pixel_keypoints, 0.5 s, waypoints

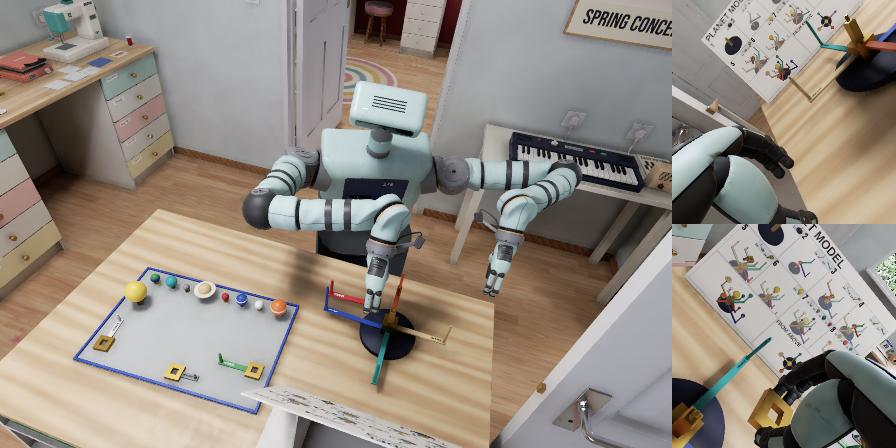R 84 175 918, -7 74 67, -31 62 -72, 29, tips 13 19 104, 20 59 105, 6 60 105. L 386 150 1033, -7 74 67, 26 -63 73, 43, tips 13 -11 104, 21 -67 105, 6 -67 105. Base. Camera 888, 7 -74 -67

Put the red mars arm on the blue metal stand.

R568562521561606513557623525t502520494i499490497m500491497 L667537500650571502651603497t500500500i500500500m500500500 B500500500
